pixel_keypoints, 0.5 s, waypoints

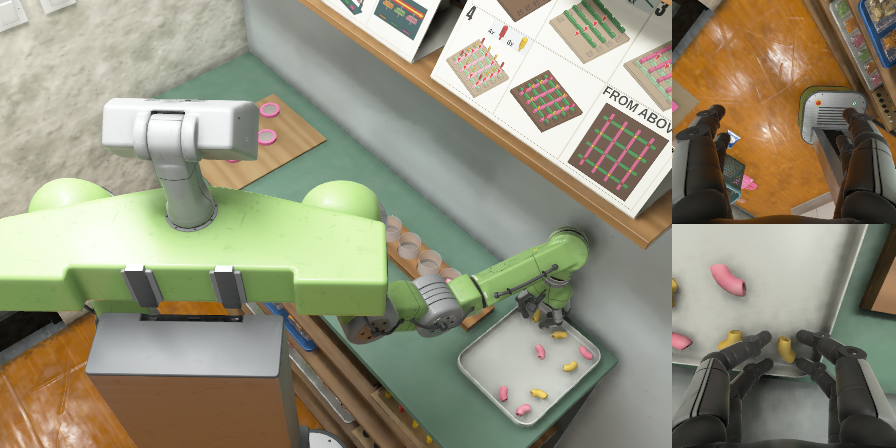R 470 209 1507, 1 63 77, -76 -50 42, 26, tips 18 -21 147, 18 21 146, -18 22 146, -18 -21 147. L -546 141 1524, 1 63 78, 100 1 -2, 126, tips 18 74 147, 18 -74 147, -18 -74 147, -18 74 147. Base. Camera 1333, -1 -63 -78

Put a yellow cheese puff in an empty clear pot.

R713590501705638504694628499t500510500i500490500m500492500r500510500 L253543500299589500238587500 B500500500
